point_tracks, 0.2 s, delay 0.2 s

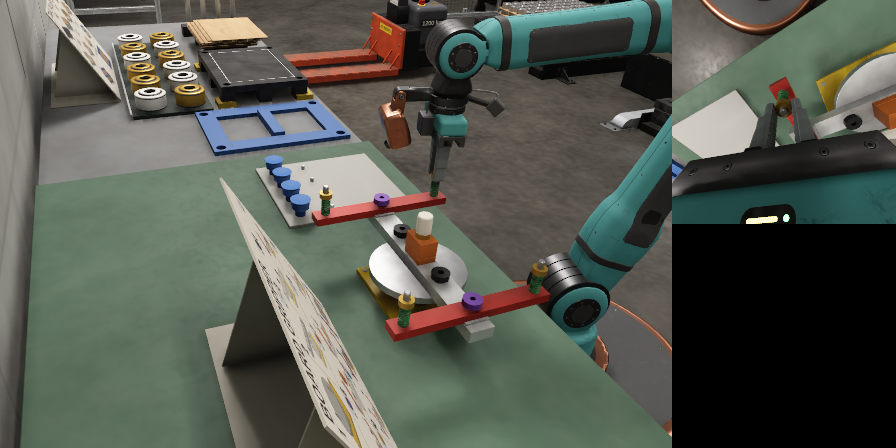R 186 -98 1074, -4 84 54, 12 54 -83, 20. Base. Camera 632, 4 -84 -54
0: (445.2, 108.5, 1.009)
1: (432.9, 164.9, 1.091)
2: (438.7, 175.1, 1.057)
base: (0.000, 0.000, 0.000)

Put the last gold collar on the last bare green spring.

0: (445.2, 110.8, 1.011)
1: (433.3, 167.6, 1.090)
2: (438.2, 176.4, 1.061)
